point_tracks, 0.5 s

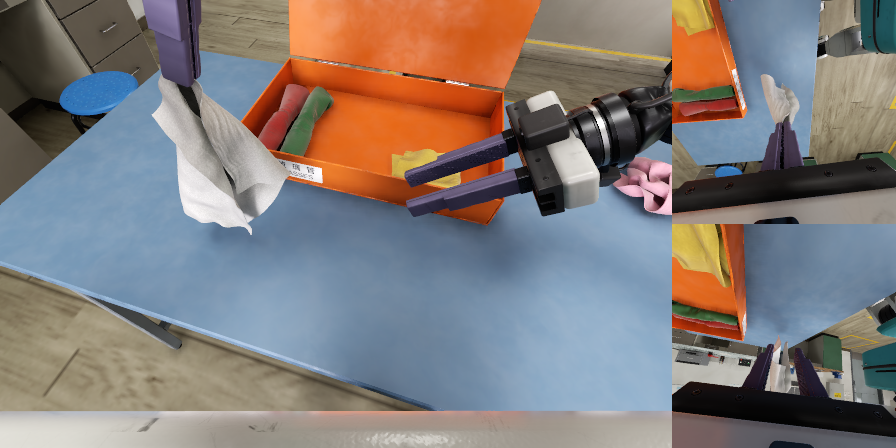R 103 -42 397, -84 25 48, -8 82 -57, 38. L -134 -138 270, -29 50 82, -21 80 -56, 2. Base. Head 0 55. Camera 461, 0 -57 -82
0: (523.4, 156.7, 0.340)
1: (414.8, 173.5, 0.413)
2: (418.2, 208.3, 0.380)
10: (155.8, -137.0, 0.172)
11: (173.5, 69.5, 0.264)
12: (186.2, 56.5, 0.276)
base: (0.000, 0.000, 0.000)
head: (-0.001, 0.959)

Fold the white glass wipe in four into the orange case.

0: (524.0, 156.7, 0.339)
1: (415.2, 173.2, 0.412)
2: (418.3, 208.0, 0.379)
10: (154.7, -143.9, 0.170)
11: (173.0, 65.8, 0.262)
12: (184.3, 53.8, 0.273)
